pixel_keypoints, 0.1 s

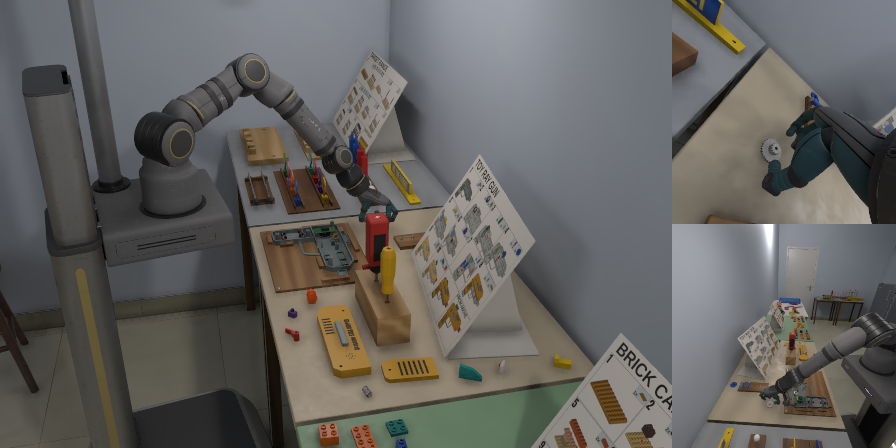R 112 0 1910, 1 89 46, 100 2 -5, 26, tips 13 13 91, 13 66 91, 5 37 62. Base. Camera 901, -1 -89 -46

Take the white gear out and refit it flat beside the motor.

R540445504530505504550506504t500500500i500500501m500500500
